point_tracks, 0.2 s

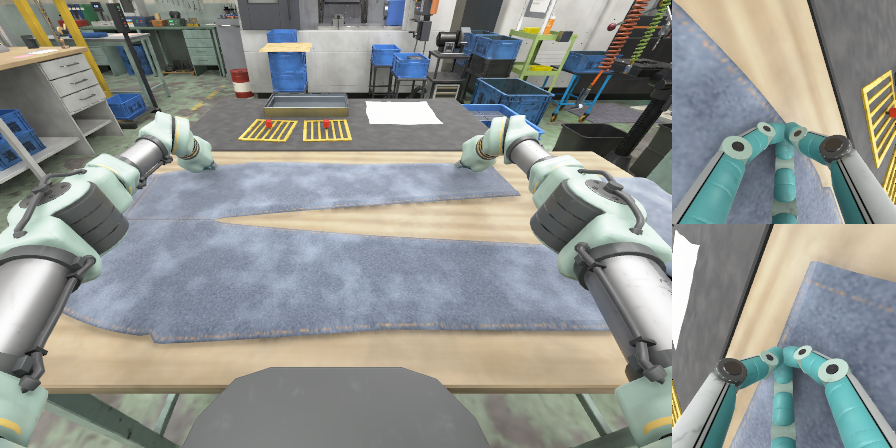R 387 -184 809, 9 2 100, -9 100 -1, 0, tips 0 -7 148, 5 2 148, -5 2 148. L -386 -177 800, -15 5 99, -14 -99 3, 0, tips 0 7 149, 5 -2 148, -5 -2 148. Base. Head 0 40. Camera 401, 0 -76 -65
0: (481.1, 150.8, 0.689)
1: (463.3, 158.9, 0.809)
2: (462.7, 165.5, 0.809)
3: (0.000, -0.007, 0.148)
4: (0.005, 0.002, 0.148)
5: (-0.005, 0.002, 0.148)
10: (190.8, 151.1, 0.682)
11: (205.6, 160.5, 0.801)
12: (206.5, 167.1, 0.800)
13: (0.000, 0.007, 0.149)
14: (0.005, -0.002, 0.148)
15: (-0.005, -0.002, 0.148)
base: (0.000, 0.000, 0.000)
head: (0.001, 0.702)

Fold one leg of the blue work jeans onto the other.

0: (481.2, 151.6, 0.690)
1: (463.9, 153.0, 0.810)
2: (462.3, 173.5, 0.809)
3: (0.000, 0.022, 0.128)
4: (-0.027, -0.016, 0.118)
5: (0.029, -0.017, 0.117)
10: (191.2, 152.0, 0.683)
11: (205.0, 154.0, 0.803)
12: (207.8, 175.6, 0.800)
13: (0.000, -0.024, 0.128)
14: (-0.030, 0.018, 0.117)
15: (0.029, 0.017, 0.117)
head: (0.001, 0.705)
